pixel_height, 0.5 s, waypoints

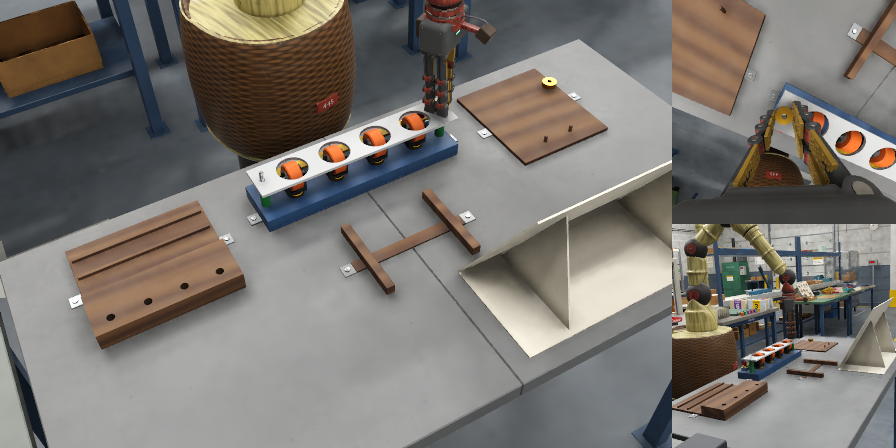R 150 879 1117, 2 100 -2, -55 0 -83, 27. Camera 992, -4 73 68, 100 5 0

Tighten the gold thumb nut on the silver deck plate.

R437097113501498502514
